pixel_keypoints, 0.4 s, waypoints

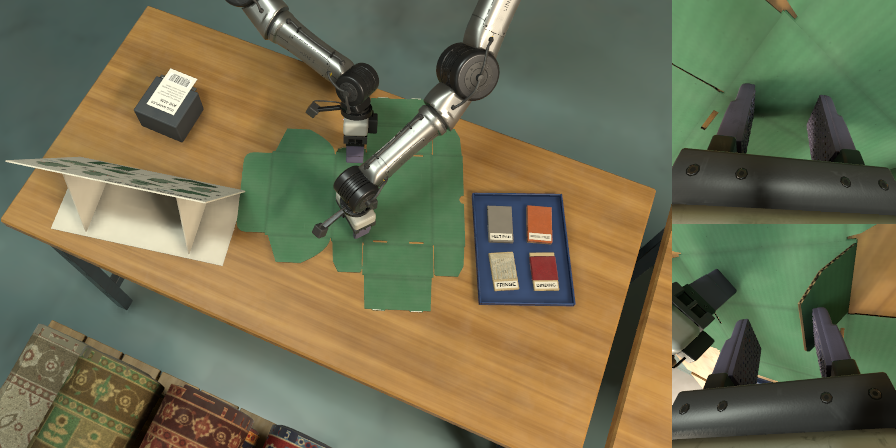R 44 -171 1556, -1 73 68, 5 -68 73, 49. L 44 -6 1560, 1 39 92, -46 -81 35, 50. Base. Camera 1449, -1 -39 -92

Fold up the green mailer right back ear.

R518354518517431519517406515 L520462504512477503526513503 B500500500
